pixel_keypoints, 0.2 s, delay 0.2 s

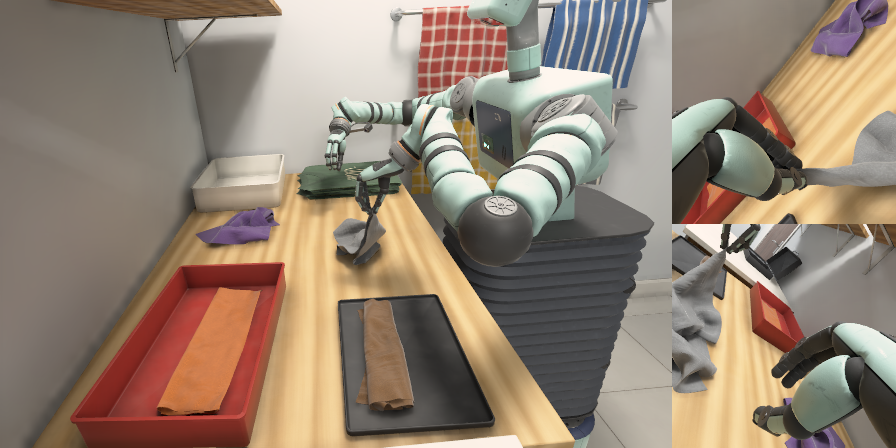R 0 -166 1120, -2 100 6, -38 5 -92, 28, tips 12 19 104, 18 60 105, 4 60 105. L 72 -34 813, -6 90 43, 100 8 -2, 0, tips 11 -30 105, 15 -43 105, 4 -41 105. Base. Camera 1258, -5 -90 -43

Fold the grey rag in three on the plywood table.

R500350500t500500500 L543414484542499484532497486t503480492i502514494m500505497 B500500500
